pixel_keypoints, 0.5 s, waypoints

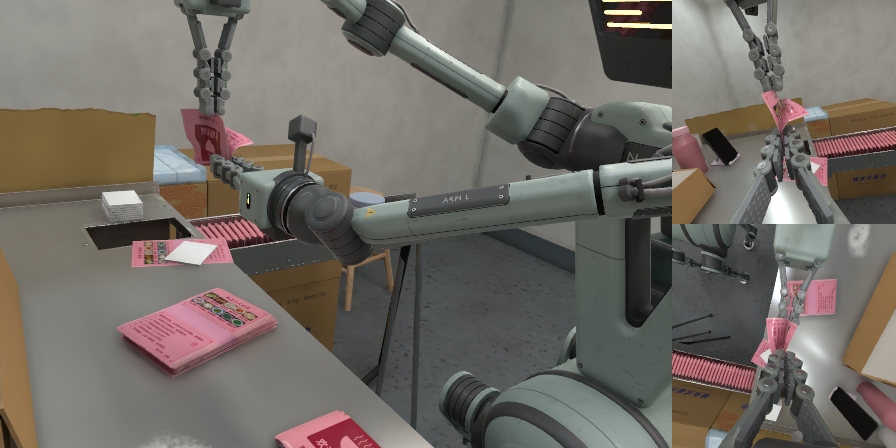R -162 -161 703, -9 94 34, -80 13 -58, 2. L -146 -77 704, -62 -34 71, 78 -15 61, 2. Camera 1121, 9 -94 -34

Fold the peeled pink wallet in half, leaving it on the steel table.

R377169500382315498370316502 L437452499411408519364415478
